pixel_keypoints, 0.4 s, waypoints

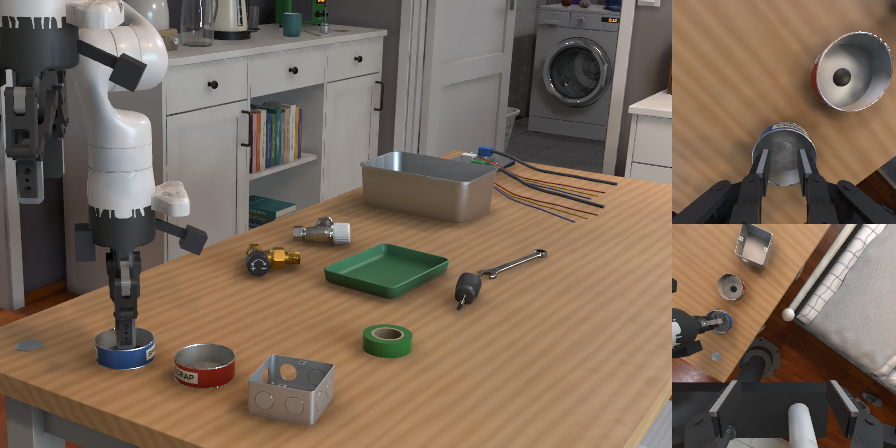R -271 -44 917, -4 96 29, 7 29 -95, 85. L -249 115 1175, -3 96 28, 24 28 -93, 30. Camera 501, 4 -96 -29

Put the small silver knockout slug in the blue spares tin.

R201232500 L285388477289550477287531478
